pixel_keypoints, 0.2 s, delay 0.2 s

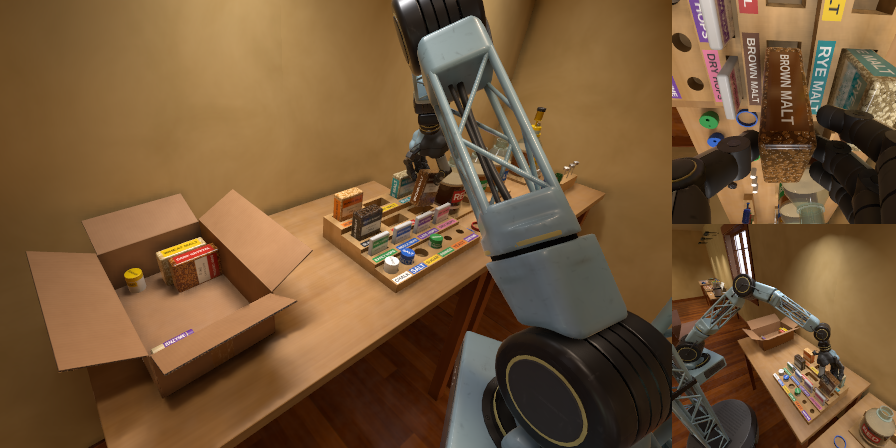R 310 -160 1173, 19 67 72, -62 -48 62, 35, tips 0 -30 176, 30 38 178, 0 28 180, -30 38 178. Base. Camera 667, 5 -84 -54

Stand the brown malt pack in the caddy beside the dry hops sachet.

R591385504597432509587426501t500511497i500500500m500486496r500500500 B500500500
